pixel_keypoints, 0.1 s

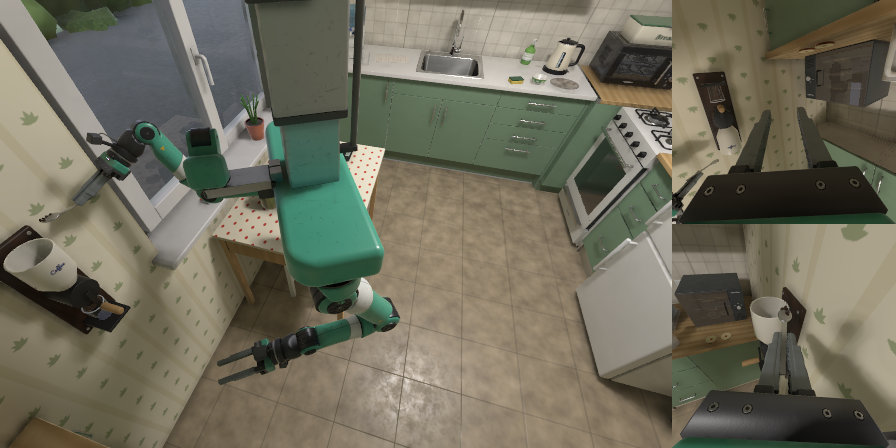R -676 -65 791, -59 78 -18, -77 -48 43, 8. L -312 407 827, -94 30 -13, 31 71 -63, 38. Base. Camera 1174, 0 -67 -75

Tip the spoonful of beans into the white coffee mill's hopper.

R278411501247464503244459499 L429694501388733502386702501 B515528514
